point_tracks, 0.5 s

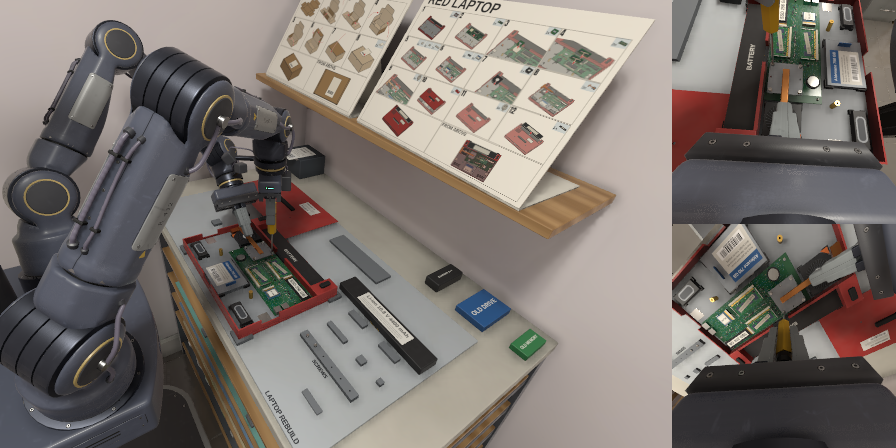R -153 -18 866, -9 83 56, -11 -56 82, 16. L -231 19 962, 35 94 -7, -81 26 -53, 0. Base. Camera 620, 10 -83 -55
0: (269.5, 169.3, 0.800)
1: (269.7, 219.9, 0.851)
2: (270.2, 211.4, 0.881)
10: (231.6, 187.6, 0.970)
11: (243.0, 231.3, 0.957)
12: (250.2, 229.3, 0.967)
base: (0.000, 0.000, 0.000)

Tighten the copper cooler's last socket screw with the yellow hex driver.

0: (270.1, 170.4, 0.803)
1: (268.4, 218.6, 0.861)
2: (272.2, 214.4, 0.878)
10: (231.7, 188.5, 0.971)
11: (243.0, 232.2, 0.958)
12: (250.2, 230.2, 0.969)
